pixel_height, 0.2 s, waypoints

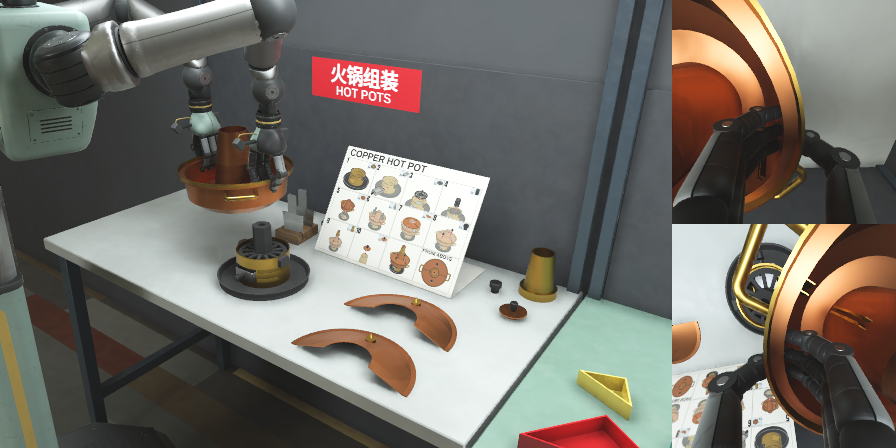R -159 516 1412, -2 100 1, -71 -3 70, 4, tips 0 -15 144, 23 9 146, 0 7 146, -23 9 145. L -347 524 1593, 3 100 0, -72 3 70, 5, tips 0 15 144, 23 -10 146, 0 -8 146, -23 -10 146. Base. Camera 748, 0 40 92, 100 -1 0

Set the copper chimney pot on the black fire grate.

R280178251499483498496t500524488i500487494m500489494r500487494 L205163241501483501495t500476488i500513494m500511495r500513494 B499501500
